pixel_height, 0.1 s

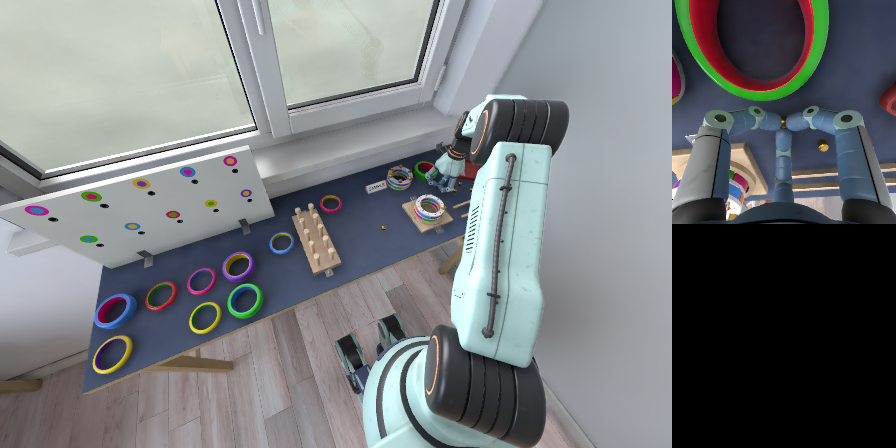R 395 637 602, -1 100 0, 96 1 -28, 7, tips 0 -12 132, 10 6 132, -10 5 131. Base. Camera 640, 0 83 56, 100 0 0

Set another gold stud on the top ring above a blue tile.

R439183018500500500493t500505497i492495494m507496495 B500500500
